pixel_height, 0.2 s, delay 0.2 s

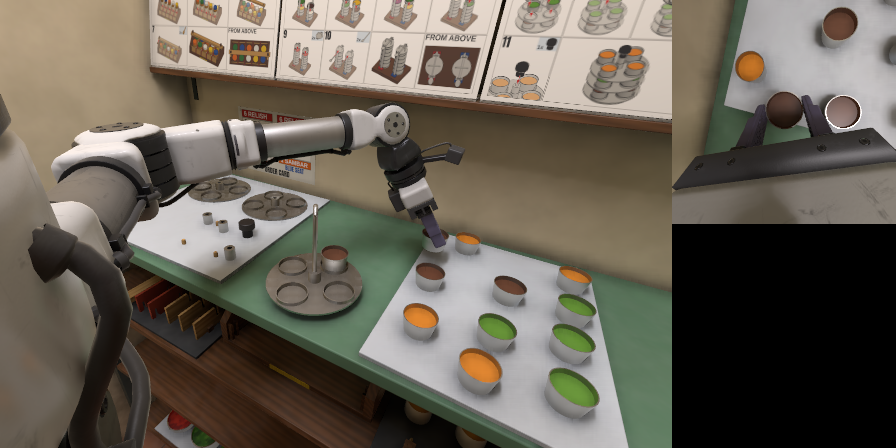R 202 294 525, 53 85 -4, -7 0 -100, 48. Camera 364, 2 48 88, 100 -5 0

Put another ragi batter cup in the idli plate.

R389218094499503500492
